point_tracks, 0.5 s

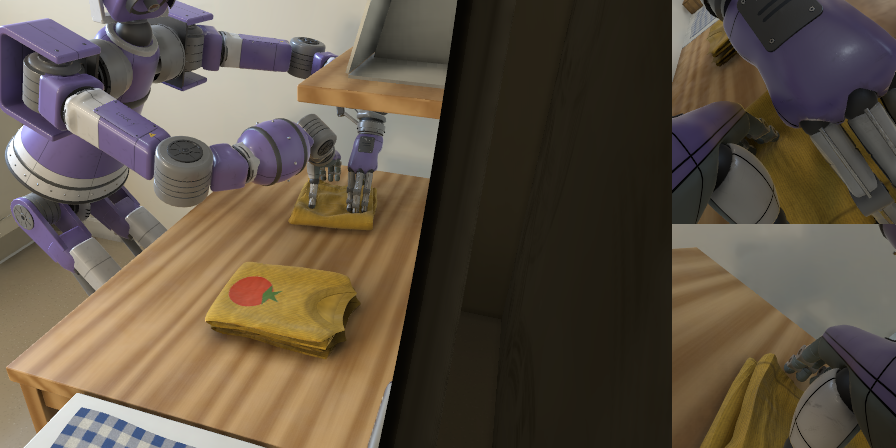R -37 -83 1307, -1 80 60, 22 -58 78, 96, tips 16 -30 114, 21 105 124, 4 106 125, -13 106 122. L 51 -72 1290, -1 83 56, 22 -55 81, 96, tips 15 13 123, 21 -115 120, 5 -124 120, -12 -114 120. Base. Camera 592, 3 -87 -49
0: (319.0, 143.1, 1.235)
1: (313.5, 201.6, 1.262)
2: (325.2, 175.4, 1.352)
3: (0.016, -0.030, 0.114)
4: (0.021, 0.105, 0.124)
5: (0.004, 0.106, 0.125)
6: (-0.013, 0.106, 0.122)
10: (358.5, 145.9, 1.223)
11: (361.2, 180.3, 1.337)
12: (352.0, 205.2, 1.243)
13: (0.015, 0.013, 0.123)
14: (0.021, -0.115, 0.120)
15: (0.005, -0.124, 0.120)
16: (-0.012, -0.114, 0.120)
base: (0.000, 0.000, 0.000)

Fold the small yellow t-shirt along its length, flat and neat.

0: (319.7, 141.3, 1.244)
1: (314.3, 199.6, 1.267)
2: (325.9, 174.6, 1.360)
3: (0.015, -0.011, 0.123)
4: (0.021, 0.106, 0.124)
6: (-0.013, 0.107, 0.122)
10: (359.4, 144.4, 1.231)
11: (361.8, 179.6, 1.344)
12: (352.7, 203.5, 1.249)
13: (0.015, 0.013, 0.124)
14: (0.021, -0.102, 0.126)
15: (0.004, -0.106, 0.126)
16: (-0.012, -0.107, 0.122)
